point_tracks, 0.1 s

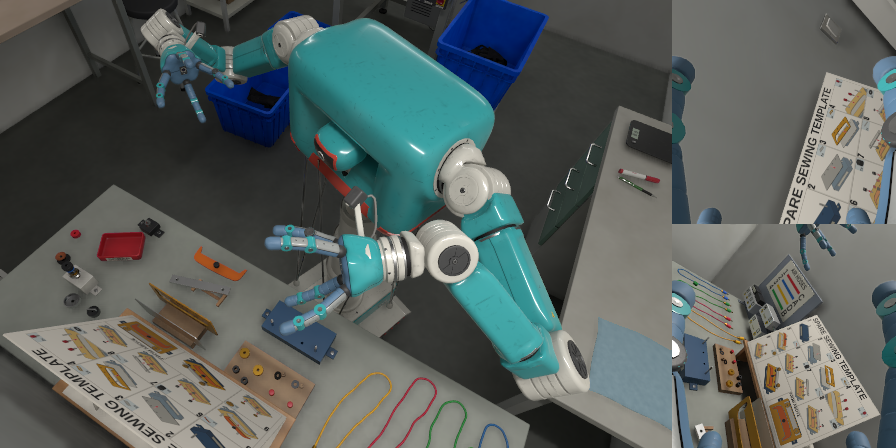R -290 -272 847, 49 78 -38, -87 38 -33, 126, tips 0 -73 123, 72 0 123, 0 72 123, -72 0 123. L -67 67 531, -99 15 -4, -14 -78 61, 126, tips 0 73 123, 73 0 123, 0 -73 123, -73 0 123. Base. Camera 1855, 8 -55 -83
0: (175.3, 55.7, 0.893)
1: (228.4, 82.6, 0.871)
2: (159.3, 101.8, 0.823)
3: (0.000, -0.073, 0.123)
4: (0.072, 0.000, 0.123)
5: (0.000, 0.072, 0.123)
6: (-0.072, 0.000, 0.123)
10: (374.2, 260.2, 0.536)
11: (279.7, 229.8, 0.575)
12: (287.4, 327.0, 0.487)
13: (0.000, 0.073, 0.123)
14: (0.073, 0.000, 0.123)
15: (0.000, -0.073, 0.123)
16: (-0.073, 0.000, 0.123)
base: (0.000, 0.000, 0.000)

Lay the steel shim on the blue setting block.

0: (175.5, 55.4, 0.894)
1: (228.6, 82.4, 0.872)
2: (159.5, 101.5, 0.824)
10: (374.2, 259.7, 0.536)
11: (279.8, 229.4, 0.576)
12: (287.5, 326.4, 0.487)
base: (0.003, -0.004, 0.106)
